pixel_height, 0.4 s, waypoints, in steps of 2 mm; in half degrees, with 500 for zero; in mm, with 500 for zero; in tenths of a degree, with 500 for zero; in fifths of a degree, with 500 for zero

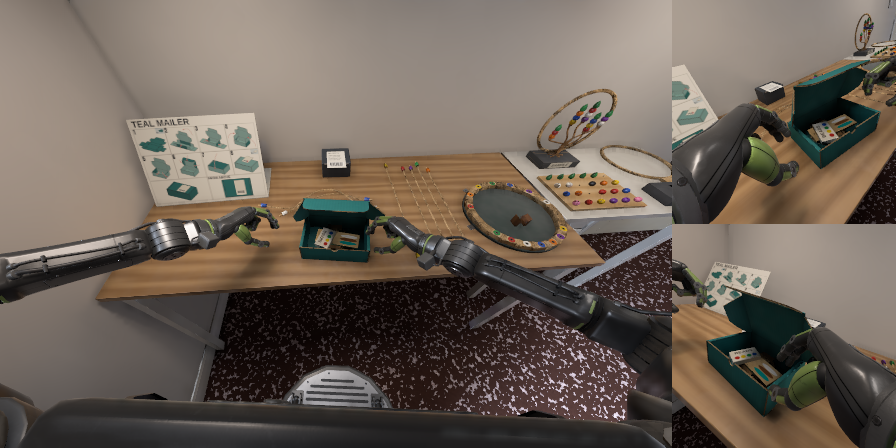R 109 514 369, -62 76 18, -29 -44 85, 37, tips 15 21 124, 24 73 125, 6 73 125, -10 40 66, -21 39 60. L -180 481 367, 55 83 11, -29 31 -90, 37, tips 15 -21 124, 23 -73 125, 7 -73 126, -10 -40 67, -22 -39 59. Base. Head 2 50. Camera 1417, 0 77 64, 100 0 0

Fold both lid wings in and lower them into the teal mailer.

R390234460501505517499t500500500i500499500m500500500r500500500l500500500 L269223472490472488501t500500500i500500500m500500500r500500500l500501499 B500500500
